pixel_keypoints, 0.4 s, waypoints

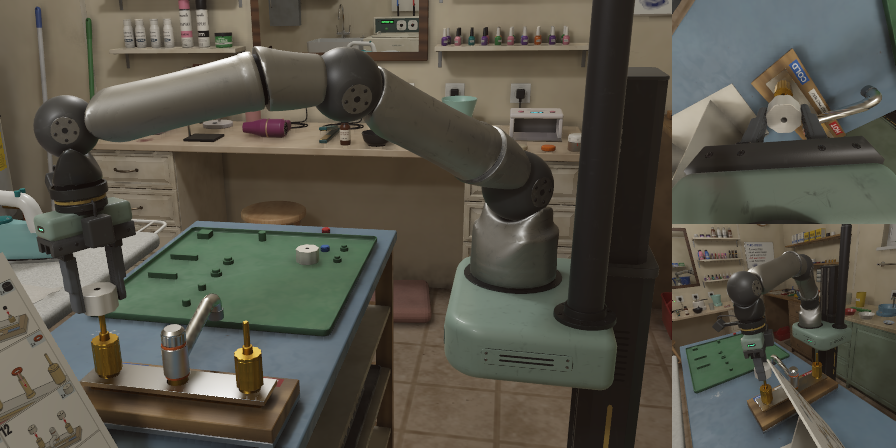R -312 95 930, 8 96 27, 71 -25 66, 47. Base. Camera 538, -3 -95 -32

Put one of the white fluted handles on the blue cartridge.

R250505510246645513285623506 B500500500
